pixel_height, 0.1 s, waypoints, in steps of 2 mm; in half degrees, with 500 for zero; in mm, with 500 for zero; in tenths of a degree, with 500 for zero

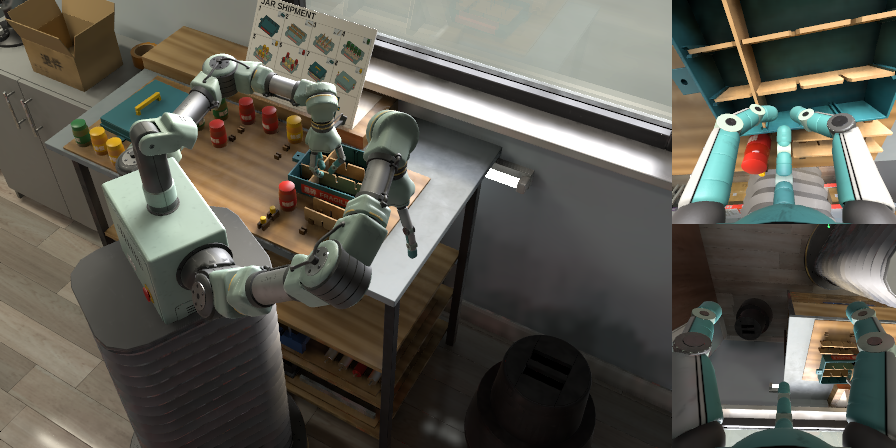R 82 1066 1026, 0 100 0, -53 0 85, 142, tips 0 -82 147, 71 41 147, -71 41 147. L -60 1361 1532, 0 100 -1, 99 0 -12, 18, tips 0 17 146, 15 -8 147, -15 -8 146. Base. Camera 2340, -2 72 70, 100 2 0

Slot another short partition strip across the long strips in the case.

R387225637500500500500 L326184490500438501500t500500500i500500500m499500500 B500499500
